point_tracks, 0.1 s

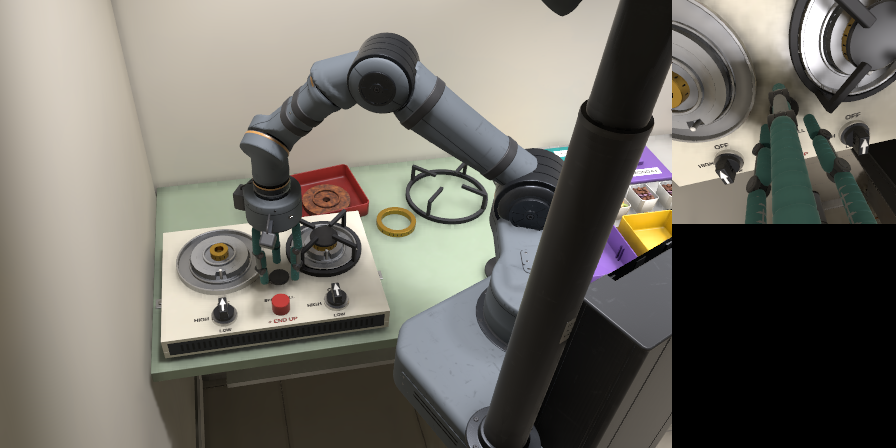R -110 87 1241, 0 74 67, 76 -43 48, 52. Base. Camera 987, 1 -74 -67
0: (273.9, 221.7, 1.160)
1: (262.4, 276.8, 1.223)
2: (292.4, 259.4, 1.258)
base: (0.000, 0.000, 0.000)

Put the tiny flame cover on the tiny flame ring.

0: (274.5, 226.6, 1.168)
1: (262.9, 281.1, 1.231)
2: (292.6, 263.8, 1.266)
